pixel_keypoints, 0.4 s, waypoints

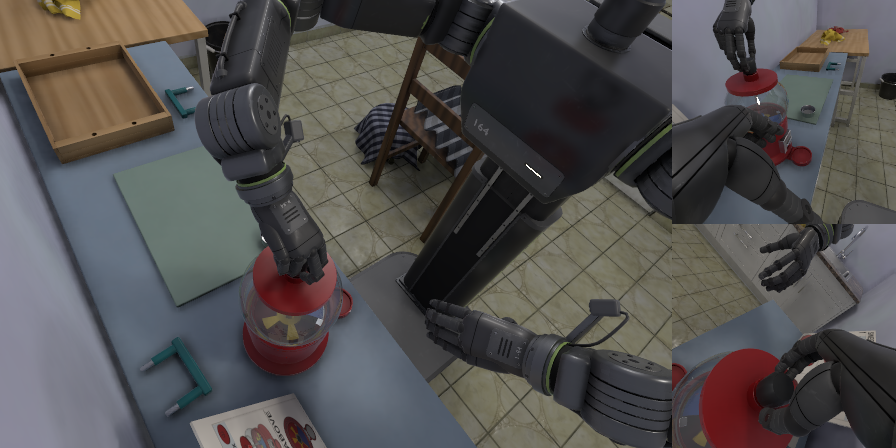R -55 48 531, -17 57 80, 71 64 -30, 37, tips 13 14 104, 20 63 105, 5 64 105, -8 34 55, -18 33 50. L 186 131 549, -1 3 100, 96 27 0, 81, tips 13 10 103, 18 -89 104, 3 -90 105, -11 -90 102, -24 -88 86. Base. Camera 1528, 16 -57 -80

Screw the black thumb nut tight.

R469471500441538491481566509t500500500i500500500m500500500r500500500l500500500 L669672499 B500500500
